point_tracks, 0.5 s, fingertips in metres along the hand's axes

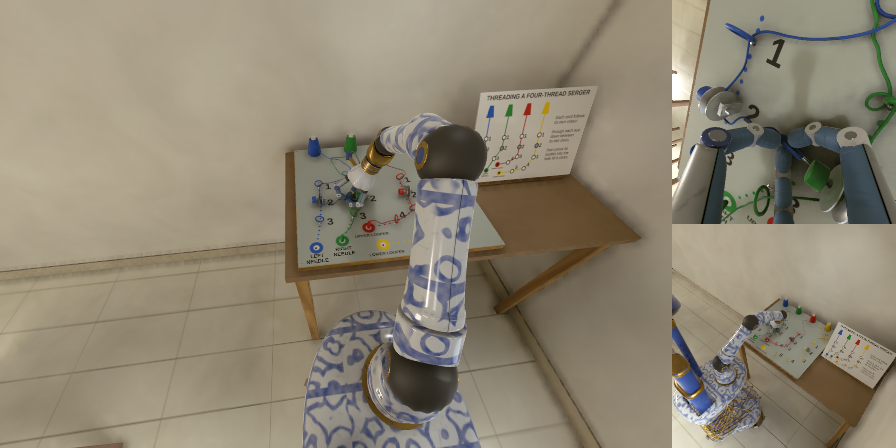R 33 -84 834, -44 56 70, 90 25 36, 10, tips 0 -13 131, 12 6 132, -11 6 132. Base. Head -6 51. Camera 1385, 0 -62 -78
0: (362.8, 174.0, 0.750)
1: (340.7, 197.3, 0.828)
2: (348.4, 199.8, 0.839)
3 thumb: (0.000, -0.013, 0.131)
4 index: (0.012, 0.006, 0.132)
5 middle: (-0.011, 0.006, 0.132)
base: (0.000, 0.000, 0.000)
head: (-0.113, 0.897)

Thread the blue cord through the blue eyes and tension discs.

0: (357.8, 172.0, 0.745)
1: (336.3, 195.8, 0.823)
2: (343.6, 198.2, 0.833)
4 index: (0.011, 0.006, 0.131)
5 middle: (-0.010, 0.005, 0.132)
head: (-0.111, 0.897)
